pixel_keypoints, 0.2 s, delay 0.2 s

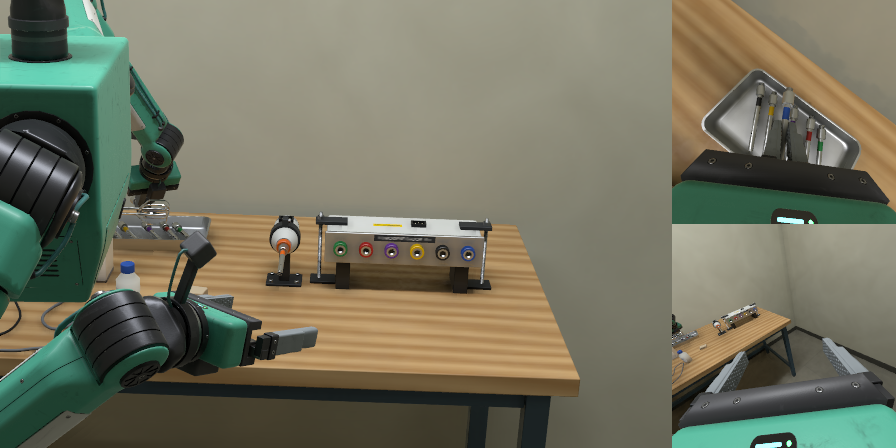R -78 104 1210, 58 -1 81, 79 25 -56, 110. L -420 -42 2438, -32 57 76, 87 -15 48, 9. Base. Camera 883, 4 -94 -34

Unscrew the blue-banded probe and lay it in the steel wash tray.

R351657500383617500473670500 L318426501312475500303476502 B500500500
